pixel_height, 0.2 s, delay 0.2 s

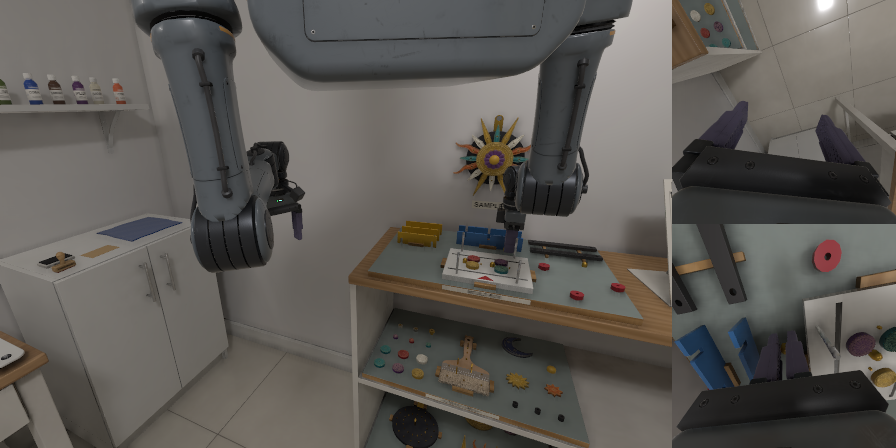R 502 408 895, 0 100 0, -42 0 -91, 12. L -155 307 773, 0 100 0, -82 0 -58, 94. Base. Camera 456, -1 33 94, 100 4 0

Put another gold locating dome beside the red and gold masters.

R502237091500500500488 L279238148 B500500500
